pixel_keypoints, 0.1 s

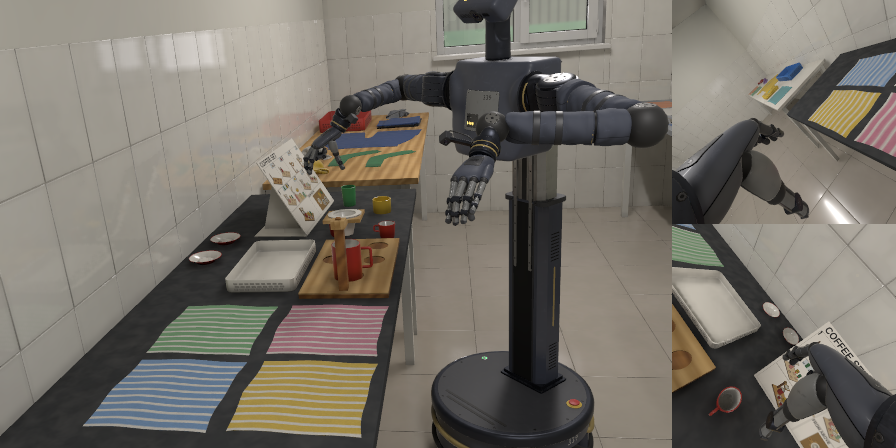R -34 -186 2141, 8 95 31, -97 14 -18, 96, tips 15 -10 124, 24 103 125, 6 104 125, -10 40 66, -21 40 60. L 266 -15 1352, -6 99 10, 53 -5 84, 96, tips 15 12 123, 21 -104 125, 4 -106 126, -13 -106 122, -28 -104 102. Base. Camera 706, -8 -95 -31

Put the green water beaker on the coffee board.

R489363519509412519476418517t500501501i500499500m500499500r499500500l500499500 L628403500633486498614490502t500500500i500498500m500500500r500501500l500499499 B500500500
